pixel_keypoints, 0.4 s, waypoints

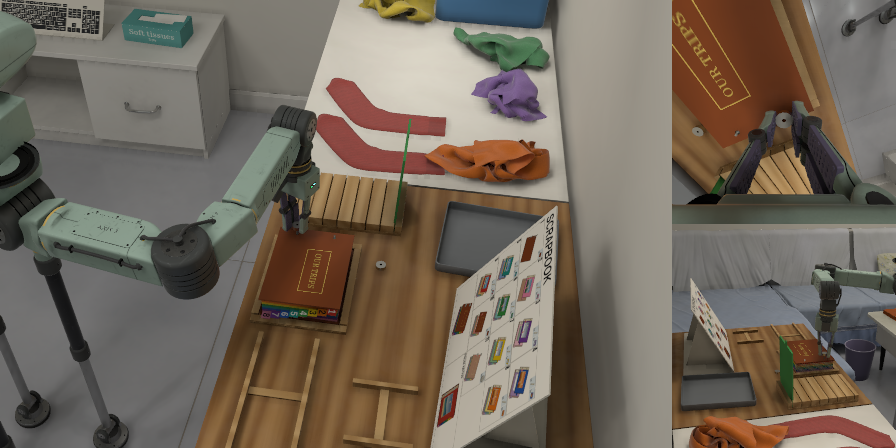R -81 -4 1635, -1 73 68, -82 -39 41, 20. Base. Camera 1191, 1 -74 -68

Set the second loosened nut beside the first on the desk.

R487444485492518484483504487 B500500500
